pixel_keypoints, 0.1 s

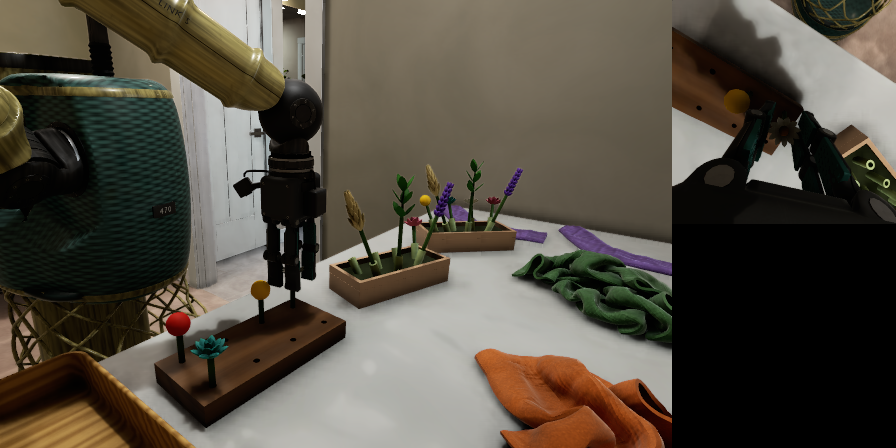R -66 71 606, -2 96 28, 44 -25 86, 33. Camera 334, 2 -96 -29

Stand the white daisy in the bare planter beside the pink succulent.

R456420502448545505465531499
